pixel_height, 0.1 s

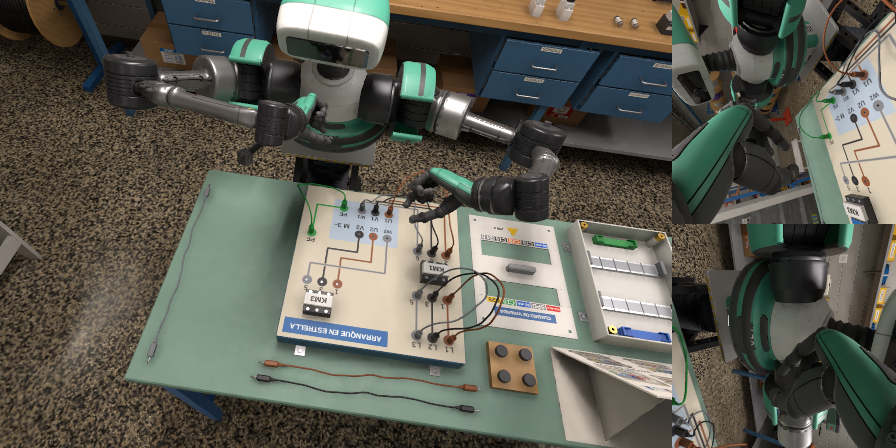R 18 613 638, 69 70 20, -28 1 96, 9, tips 15 29 124, 15 63 125, 6 44 75, -10 40 66, -21 39 60. L 197 615 444, -68 71 -17, 25 1 -97, 10, tips 15 -29 124, 15 -64 125, 6 -44 74, -10 -40 66, -22 -40 59. Base. Camera 875, 6 83 55, 100 -7 0

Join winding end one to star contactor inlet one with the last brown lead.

R325135261500500501501t500500500i500500500m500500499r500500500l500500500 L414211258500500501501t500500500i500500500m500500500r500500500l500500499 B501501500
